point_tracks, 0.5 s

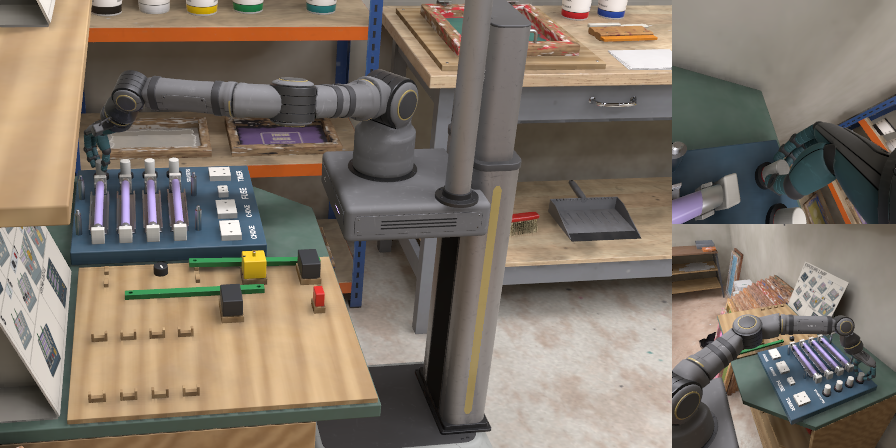R -490 -125 2150, -5 88 46, -72 -36 60, 18, tips 13 23 105, 18 52 105, 3 54 105. Base. Camera 969, 5 -89 -46
0: (95.2, 108.6, 2.095)
1: (103.6, 165.8, 2.139)
2: (93.1, 159.9, 2.162)
3: (0.013, 0.023, 0.105)
4: (0.018, 0.052, 0.105)
5: (0.003, 0.054, 0.105)
base: (0.000, 0.000, 0.000)

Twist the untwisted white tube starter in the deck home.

0: (96.3, 108.3, 2.094)
1: (111.8, 161.8, 2.156)
2: (87.6, 163.4, 2.143)
3: (0.013, 0.019, 0.104)
4: (0.018, 0.060, 0.105)
5: (0.003, 0.060, 0.105)
